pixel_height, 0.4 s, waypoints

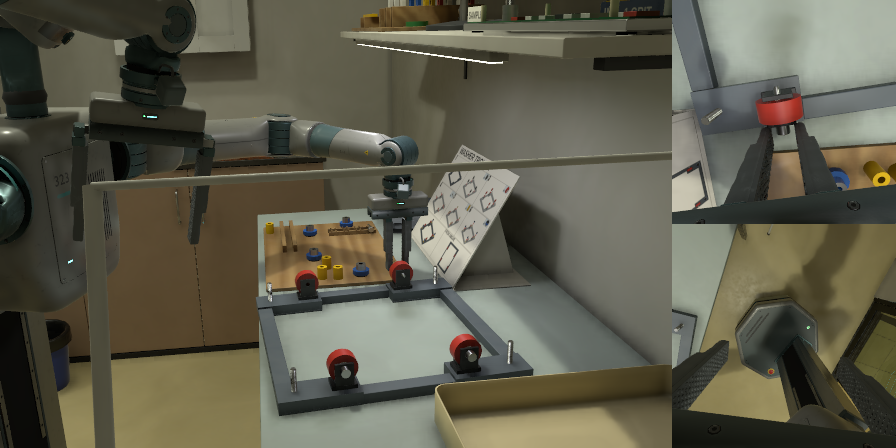R -256 239 779, -20 98 3, -91 -18 -36, 128. L 126 527 1403, -1 100 1, -98 -1 -19, 26. Base. Camera 594, -1 29 96, 100 3 0

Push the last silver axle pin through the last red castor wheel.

R137230356 L394235126500475500500
